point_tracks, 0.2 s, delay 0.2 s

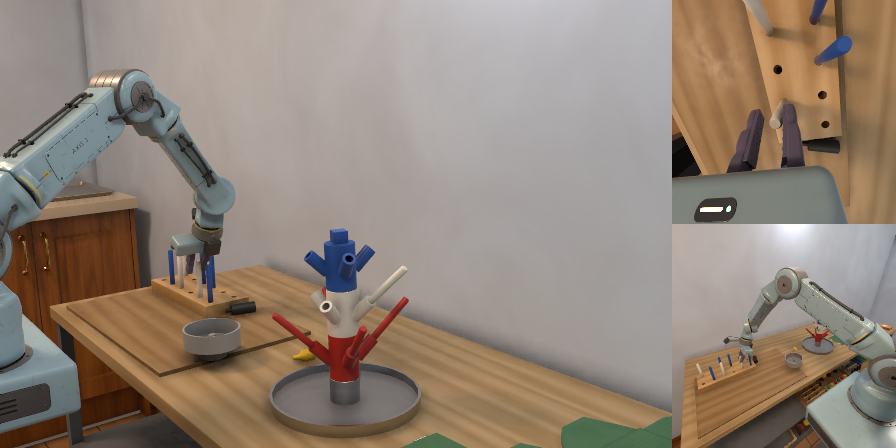R -312 96 1656, -24 83 51, 79 -14 59, 23. Base. Camera 521, -3 -98 -20
0: (207.7, 221.6, 1.596)
1: (191.6, 266.3, 1.643)
2: (208.6, 263.1, 1.669)
base: (0.000, 0.000, 0.000)

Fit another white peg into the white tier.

0: (207.7, 221.5, 1.595)
1: (196.0, 265.3, 1.650)
2: (204.3, 263.8, 1.663)
